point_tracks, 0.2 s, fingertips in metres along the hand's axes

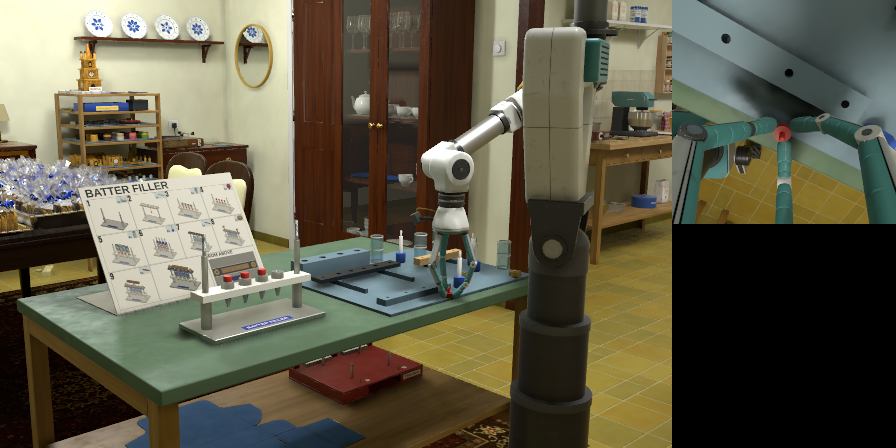R 261 158 1756, 0 98 19, 78 -12 62, 16, tips 0 -15 200, 12 7 199, -13 8 200. Base. Camera 507, 0 -98 -19
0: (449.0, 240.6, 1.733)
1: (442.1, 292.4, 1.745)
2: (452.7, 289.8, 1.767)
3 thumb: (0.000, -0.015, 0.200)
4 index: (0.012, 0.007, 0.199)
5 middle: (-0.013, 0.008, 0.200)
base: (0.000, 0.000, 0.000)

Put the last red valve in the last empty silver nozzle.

0: (449.2, 241.0, 1.734)
1: (444.7, 292.3, 1.750)
2: (450.7, 290.7, 1.763)
4 index: (0.008, 0.005, 0.199)
5 middle: (-0.012, 0.008, 0.199)
